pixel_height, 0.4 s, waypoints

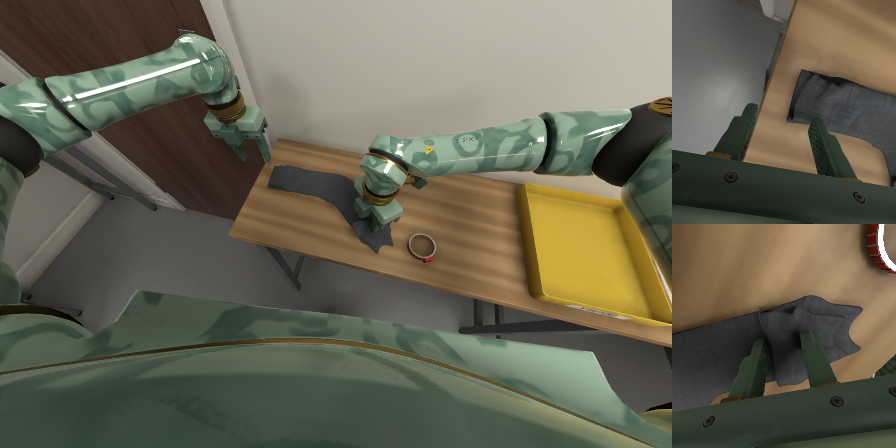R 84 490 256, 0 100 0, 48 0 -87, 33. L -203 423 407, 8 100 0, 99 -8 -13, 54. Base. Camera 506, 0 89 45, 100 0 0

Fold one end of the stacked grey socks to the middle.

R367217014501500500480 L255155081 B500500500
